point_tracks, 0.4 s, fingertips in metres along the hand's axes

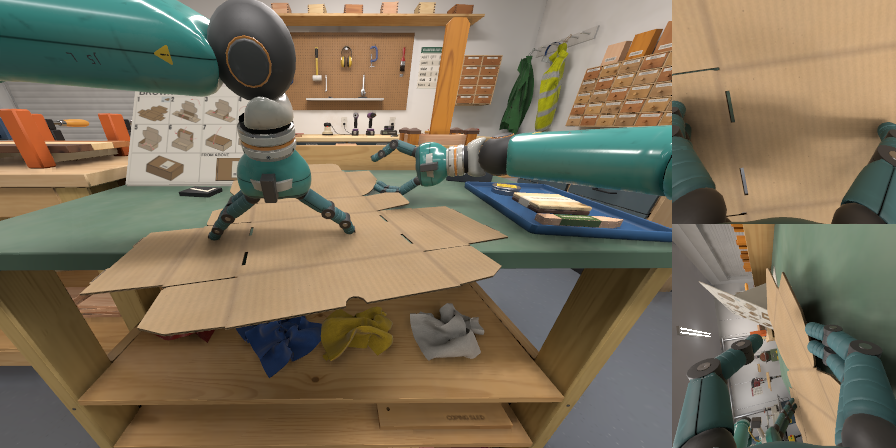R 104 -124 533, -85 1 53, 19 94 29, 48, tips 0 -33 146, 12 31 147, -12 35 147. L -82 18 362, -4 71 71, 100 0 6, 126, tips 0 103 125, 12 -101 129, -12 -103 128. Base. Head 0 24. Camera 1013, 0 -91 -41
0: (432.9, 163.2, 0.469)
1: (376.5, 156.0, 0.523)
2: (380.4, 184.9, 0.543)
3 thumb: (0.000, -0.033, 0.146)
4 index: (0.012, 0.031, 0.147)
5 middle: (-0.012, 0.035, 0.147)
10: (273.0, 168.9, 0.277)
11: (329.4, 234.0, 0.366)
12: (237.8, 234.1, 0.357)
13 thumb: (0.000, 0.103, 0.125)
14 index: (0.012, -0.101, 0.129)
15 middle: (-0.012, -0.103, 0.128)
base: (0.000, 0.000, 0.000)
head: (0.000, 0.419)

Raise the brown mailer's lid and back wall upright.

0: (432.3, 163.4, 0.470)
1: (376.2, 156.2, 0.524)
2: (379.8, 184.3, 0.544)
3 thumb: (0.000, -0.033, 0.145)
4 index: (0.012, 0.032, 0.146)
5 middle: (-0.012, 0.030, 0.146)
10: (274.1, 178.0, 0.283)
11: (329.2, 240.1, 0.372)
12: (239.0, 240.3, 0.362)
13 thumb: (0.000, 0.102, 0.125)
14 index: (0.012, -0.102, 0.129)
head: (0.000, 0.417)
